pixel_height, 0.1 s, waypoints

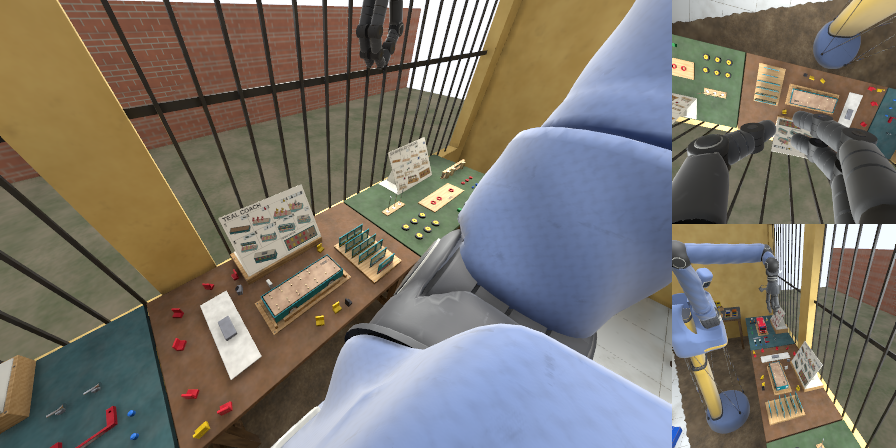R 105 70 663, 0 100 0, -65 0 -76, 19, tips 0 -21 176, 15 20 178, -15 20 178. Base. Head -49 43. Camera 938, 0 68 73, 100 0 0

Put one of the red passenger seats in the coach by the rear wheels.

R379056866500500500501t500500500i500500500m500500500 B505529466
